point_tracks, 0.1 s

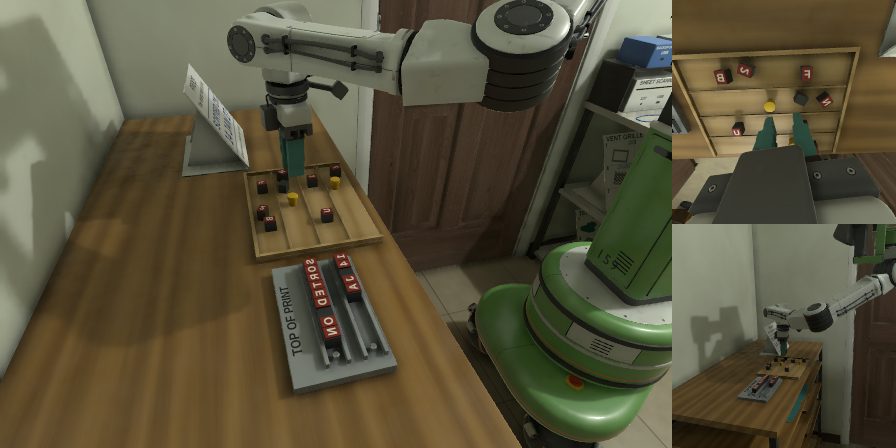R -79 -108 715, 0 81 59, -39 -54 74, 26. Base. Camera 412, 0 -81 -59
0: (287.3, 99.3, 0.645)
1: (296.2, 169.8, 0.698)
2: (288.3, 159.1, 0.733)
base: (0.000, 0.000, 0.000)

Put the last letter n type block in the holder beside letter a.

0: (281.3, 94.9, 0.686)
1: (293.2, 160.9, 0.743)
2: (279.4, 152.7, 0.771)
